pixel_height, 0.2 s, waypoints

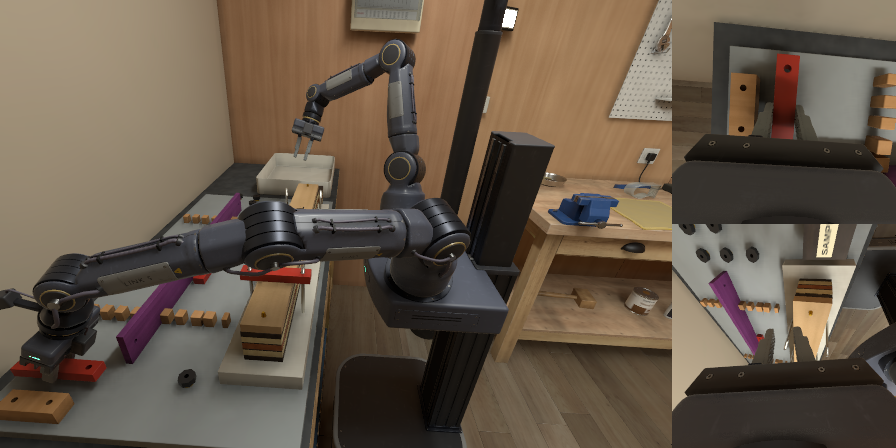R -115 339 1161, -26 89 -38, 96 26 -4, 27. L -487 531 396, -42 91 2, 5 0 100, 30. Base. Camera 590, 2 47 88, 100 -4 0

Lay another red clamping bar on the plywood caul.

R300155251 L051343113500500500471 B500500500
